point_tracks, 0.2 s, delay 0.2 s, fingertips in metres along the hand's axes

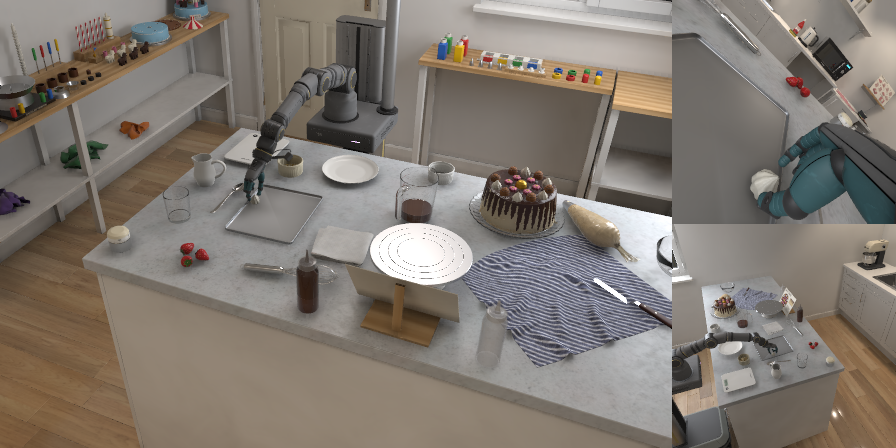R -265 -94 2118, -6 86 50, -56 39 -73, 22, tips 13 16 105, 13 63 105, 6 37 63. Base. Camera 1162, 1 -82 -57
0: (253.1, 160.5, 2.058)
1: (257.4, 191.9, 2.134)
2: (249.0, 196.5, 2.103)
3 thumb: (0.013, 0.016, 0.105)
4 index: (0.013, 0.063, 0.105)
5 middle: (0.006, 0.037, 0.063)
base: (0.000, 0.000, 0.000)

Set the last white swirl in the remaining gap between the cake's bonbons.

0: (253.7, 164.6, 2.066)
1: (258.0, 195.7, 2.142)
2: (249.6, 200.3, 2.111)
3 thumb: (0.012, 0.016, 0.105)
